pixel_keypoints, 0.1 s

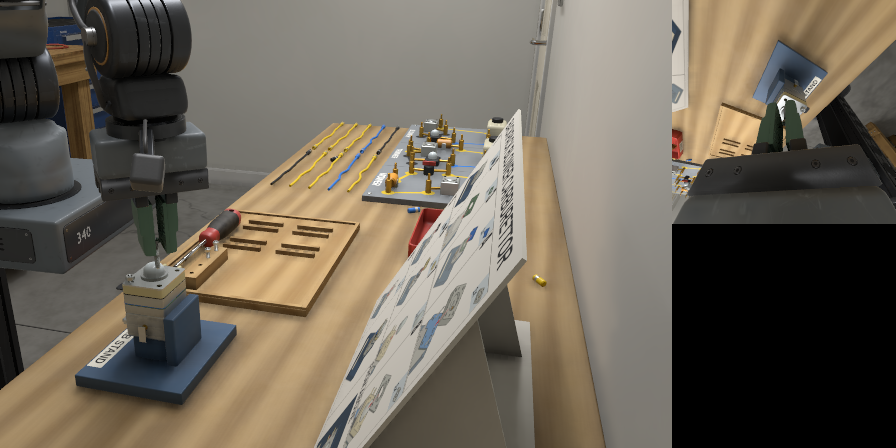R -173 12 624, -2 93 37, -90 14 -41, 8. Base. Camera 1221, 1 -93 -36

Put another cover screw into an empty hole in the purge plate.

R312343504334523502309528505 B500500500
